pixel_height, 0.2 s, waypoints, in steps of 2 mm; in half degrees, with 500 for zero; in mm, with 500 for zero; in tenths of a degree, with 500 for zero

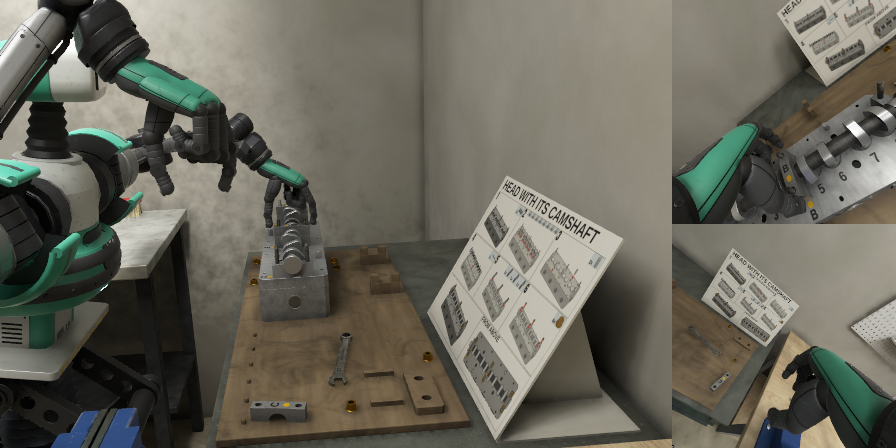R -160 126 681, 0 100 0, 100 0 7, 30, tips 15 16 125, 15 78 126, 6 44 74, -10 40 66, -22 39 59. L -110 334 1303, 1 100 -1, -100 1 -7, 55, tips 15 1 124, 15 -92 125, 6 -45 63, -10 -43 56, -22 -41 51. Base. Camera 1341, -1 26 97, 100 5 0

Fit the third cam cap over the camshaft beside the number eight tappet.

R195180608500500500501t500500500m500500500r500500500l500500500 L289217511498502500508t500506500i500493500m500502508r500502506l500502505
